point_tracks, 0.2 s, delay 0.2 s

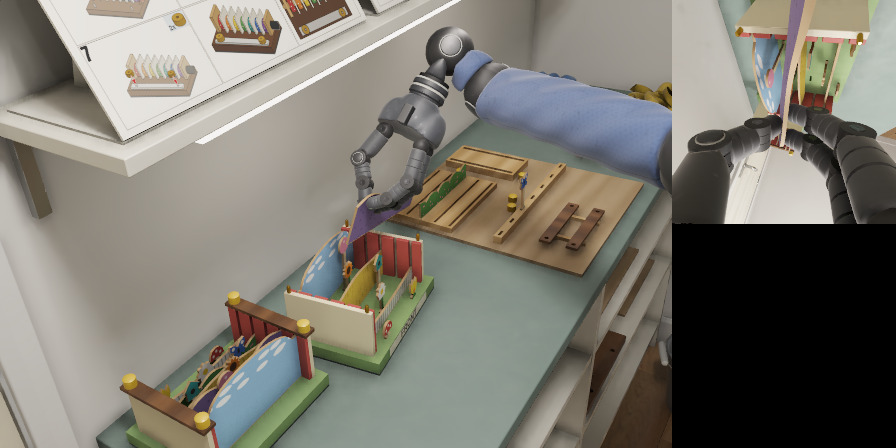R 61 -43 1159, -46 89 4, 81 44 -39, 0, tips 0 -12 176, 15 10 178, -15 9 178. Base. Camera 1595, -7 -85 -52
0: (407.1, 130.2, 1.154)
1: (367.5, 194.0, 1.162)
2: (377.8, 199.2, 1.155)
3: (0.000, -0.012, 0.176)
4: (0.015, 0.010, 0.178)
5: (-0.015, 0.009, 0.178)
base: (0.000, 0.000, 0.000)

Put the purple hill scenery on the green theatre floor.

0: (358.8, 151.1, 1.103)
1: (330.6, 224.1, 1.111)
2: (342.2, 227.7, 1.103)
3: (0.000, -0.001, 0.172)
4: (0.015, 0.001, 0.174)
5: (-0.015, 0.001, 0.174)
